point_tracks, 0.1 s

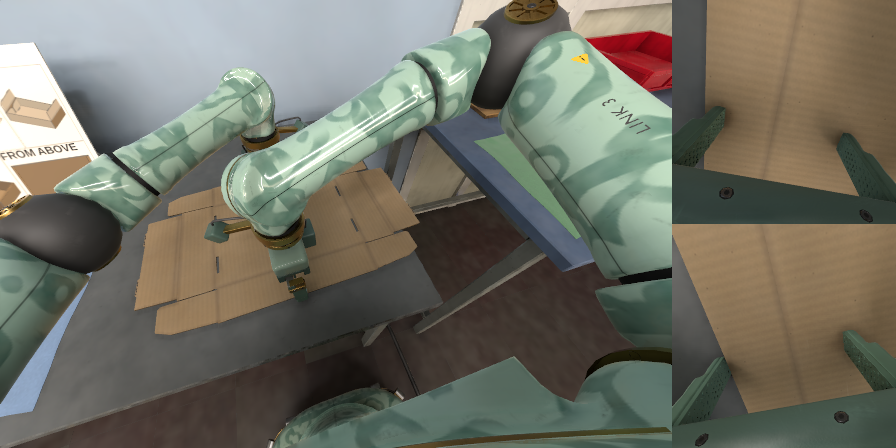R -79 77 418, -2 56 83, -34 -78 52, 110. L -139 -79 529, 0 58 81, 31 77 -55, 110. Base. Head -17 54. Camera 399, 0 -58 -81
0: (280.7, 230.1, 0.319)
1: (301.6, 297.7, 0.384)
2: (285.0, 236.0, 0.452)
10: (262.6, 145.9, 0.432)
11: (280.8, 210.0, 0.493)
12: (271.8, 172.0, 0.565)
base: (0.000, 0.000, 0.000)
head: (-0.299, 0.949)

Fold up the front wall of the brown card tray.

0: (280.2, 227.8, 0.323)
1: (300.8, 294.7, 0.389)
2: (284.4, 233.9, 0.456)
10: (264.2, 151.0, 0.441)
11: (281.7, 213.5, 0.502)
12: (272.7, 175.5, 0.574)
